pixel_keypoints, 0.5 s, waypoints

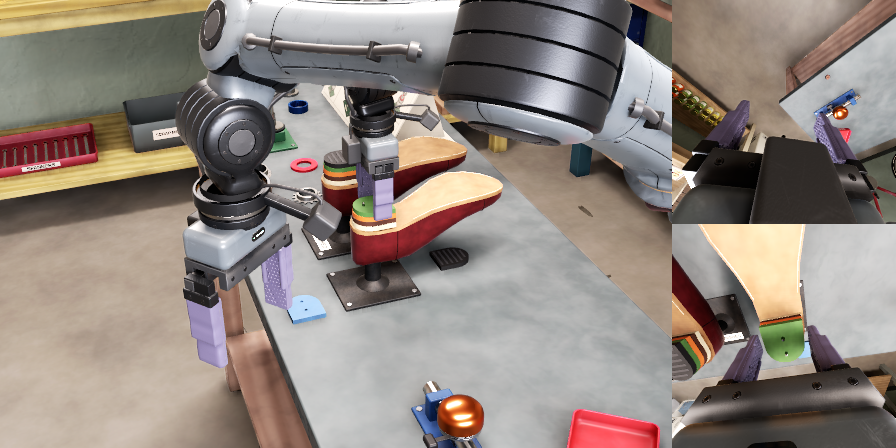R 61 -37 1425, 4 86 51, 30 48 -83, 64. L -87 95 876, 4 86 51, 54 -45 71, 94. Base. Camera 866, -4 -86 -51

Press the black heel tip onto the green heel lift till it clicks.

R570317509554398517596437508 B500500500
